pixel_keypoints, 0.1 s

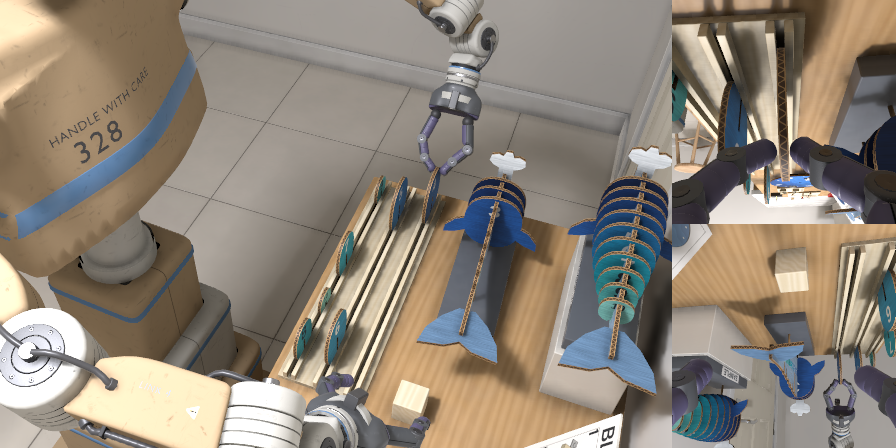R 56 217 895, 40 1 92, -84 -40 37, 89, tips 0 -53 146, 0 53 146. L 187 -106 1340, -25 96 10, 93 27 -25, 8, tips 0 12 146, 0 -12 146. Base. Camera 1007, 0 -69 -73

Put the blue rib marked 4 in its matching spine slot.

R507800500582797501509733499t500500500i500500500 L618317500606415501595411500t500495500i500504500 B500500500
